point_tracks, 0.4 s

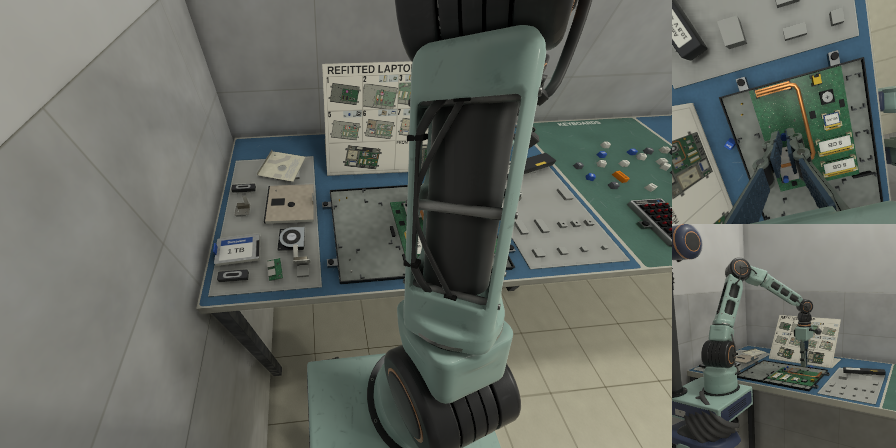R 288 -70 660, 1 61 79, 9 79 -61, 10. Base. Head -6 52. Camera 1398, 0 -62 -79
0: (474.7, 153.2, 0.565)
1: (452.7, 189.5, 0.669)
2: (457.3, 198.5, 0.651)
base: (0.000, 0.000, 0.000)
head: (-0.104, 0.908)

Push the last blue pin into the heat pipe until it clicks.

0: (451.8, 158.3, 0.578)
1: (434.1, 194.7, 0.678)
2: (436.7, 200.7, 0.666)
